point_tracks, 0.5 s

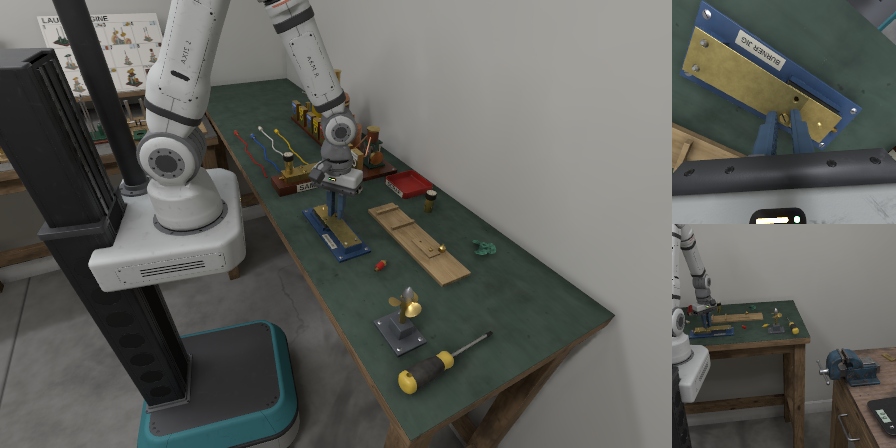R 0 -30 866, -3 79 61, -90 -28 33, 15. Camera 1426, 3 -79 -61
0: (336.3, 168.3, 0.793)
1: (341.3, 212.9, 0.861)
2: (328.8, 209.2, 0.872)

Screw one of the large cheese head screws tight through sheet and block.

0: (336.2, 169.2, 0.794)
1: (339.0, 211.5, 0.869)
2: (330.8, 212.4, 0.865)
